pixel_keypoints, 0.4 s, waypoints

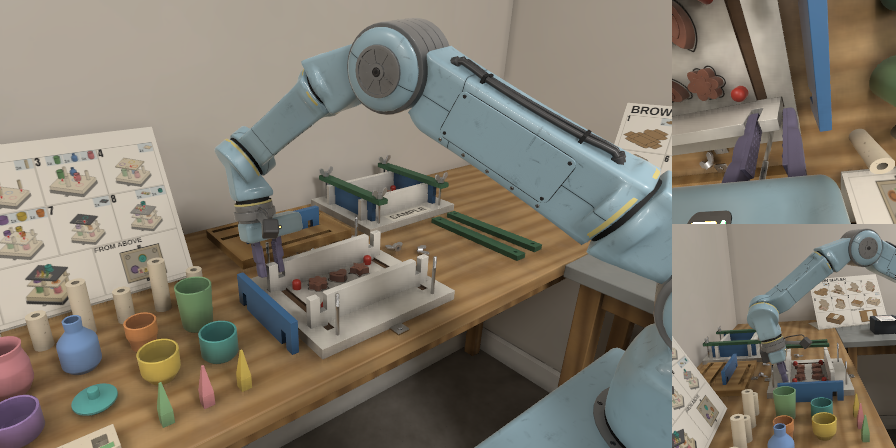R -123 78 822, 14 97 19, -81 22 -55, 23. Camera 1251, -1 -92 -39

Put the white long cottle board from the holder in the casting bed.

R417453494438551494419560497
